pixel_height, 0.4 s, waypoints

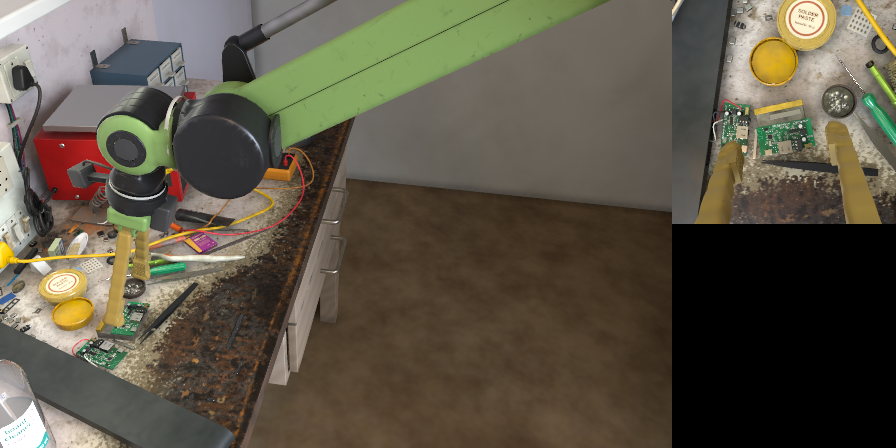R -272 560 599, -25 97 3, 12 1 99, 76. Camera 623, 1 59 80, 100 -1 0

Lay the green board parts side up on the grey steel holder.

R146262121502500515500
